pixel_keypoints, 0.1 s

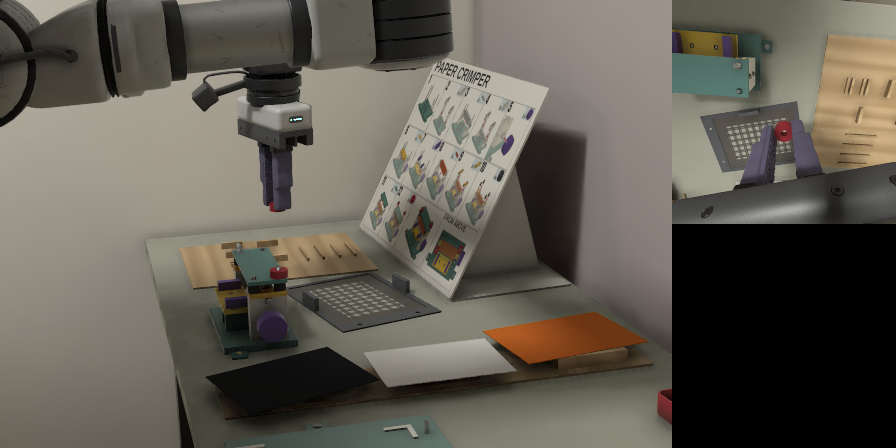R -73 -33 1383, 2 96 28, -51 -23 83, 18. Base. Camera 1191, -3 -96 -27

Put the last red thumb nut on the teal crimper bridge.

R424321484437469490417464478 B500500500
